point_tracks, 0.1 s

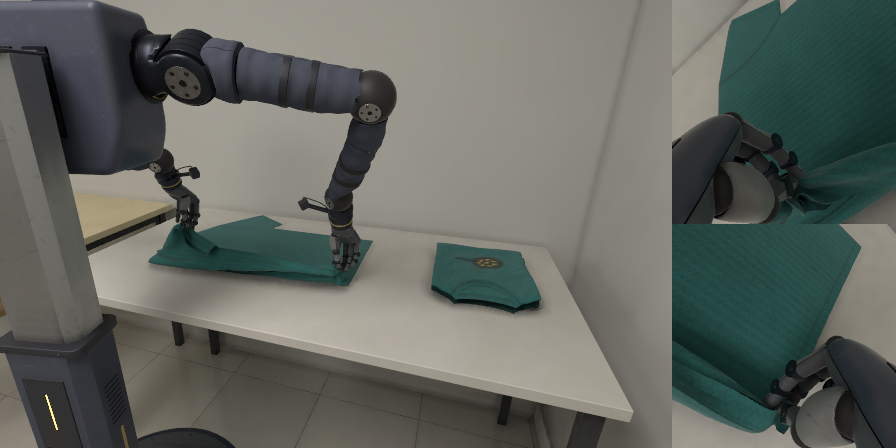R 3 123 1066, -10 99 4, 28 -1 96, 0, tips 10 51 120, 25 51 124, 4 62 126, -12 52 122, -28 54 109. L -466 5 1175, -8 99 14, -29 11 -95, 0, tips 17 -49 121, 26 -55 125, 4 -54 123, -12 -51 122, -28 -53 109. Base. Camera 539, 1 -94 -34
0: (340.3, 224.2, 1.061)
1: (335.2, 266.5, 1.056)
2: (337.1, 265.7, 1.075)
3: (0.010, 0.051, 0.120)
4: (0.025, 0.051, 0.124)
5: (0.004, 0.062, 0.126)
6: (-0.012, 0.052, 0.122)
7: (-0.028, 0.054, 0.109)
10: (187.6, 186.2, 1.159)
11: (184.4, 224.8, 1.166)
12: (188.7, 224.1, 1.185)
13: (0.017, -0.049, 0.121)
14: (0.026, -0.055, 0.125)
15: (0.004, -0.054, 0.123)
16: (-0.012, -0.051, 0.122)
17: (-0.028, -0.053, 0.109)
base: (0.000, 0.000, 0.000)

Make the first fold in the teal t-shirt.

0: (341.5, 223.4, 1.072)
1: (336.0, 265.4, 1.064)
2: (337.9, 264.7, 1.083)
3: (0.019, 0.074, 0.106)
4: (0.020, 0.037, 0.117)
5: (0.005, 0.047, 0.120)
10: (192.9, 185.2, 1.183)
11: (189.4, 223.1, 1.188)
12: (193.4, 222.6, 1.207)
13: (0.020, -0.074, 0.106)
14: (0.020, -0.038, 0.117)
15: (0.005, -0.048, 0.121)
16: (-0.012, -0.052, 0.122)
